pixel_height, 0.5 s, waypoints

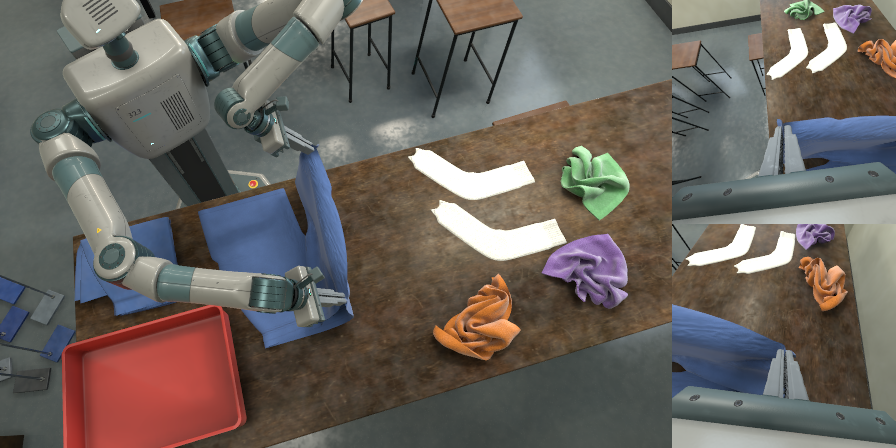R -33 1075 267, 53 83 15, 27 0 -96, 3. L -114 975 654, 53 83 15, 27 0 -96, 4. Base. Camera 1238, -4 91 40, 100 4 0

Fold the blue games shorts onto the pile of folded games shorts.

R349295164503501488499 L324141265504500488496 B500500500
